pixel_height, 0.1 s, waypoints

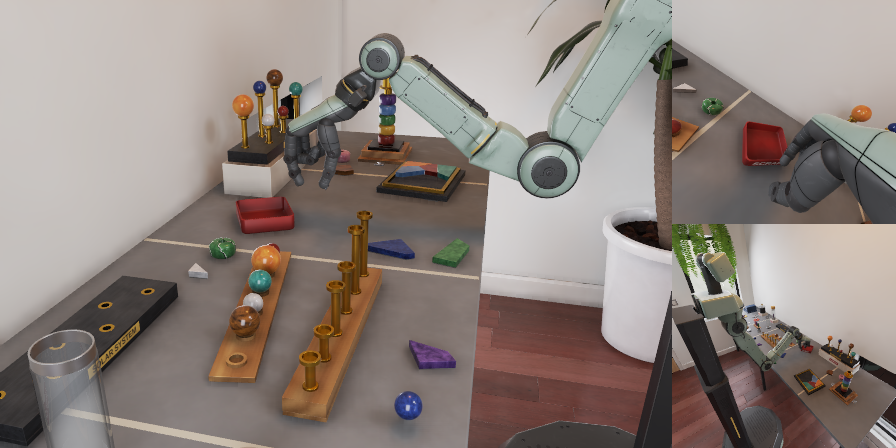R -46 365 1103, -2 100 -3, -94 -1 34, 16, tips 19 31 149, 20 81 150, 8 53 89, -13 48 80. Base. Camera 452, 0 38 92, 100 0 0

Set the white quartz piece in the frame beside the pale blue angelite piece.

R270195083512457498499t500499500i500500500m500500500r500500500 B500500500
